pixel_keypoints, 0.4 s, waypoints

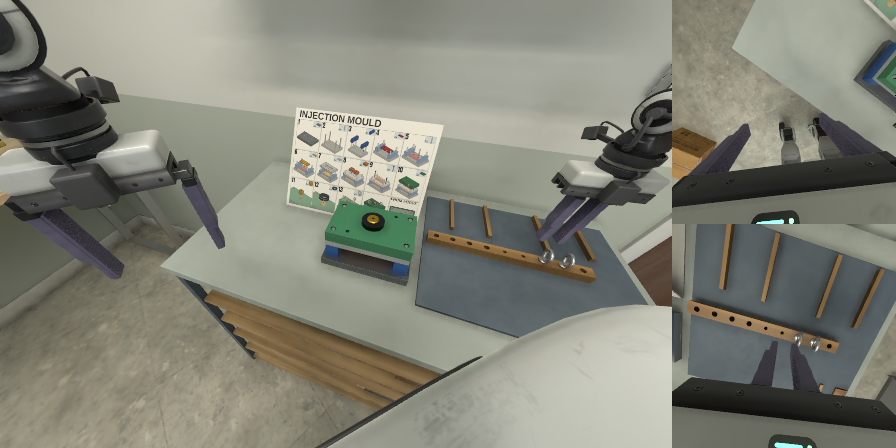R 480 25 499, -1 72 70, 98 15 -15, 24. L -250 42 335, 0 71 70, 92 -28 28, 128. Base. Camera 489, 0 -71 -70

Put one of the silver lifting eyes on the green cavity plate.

R768463525712521525735529517 L278441501 B500500500
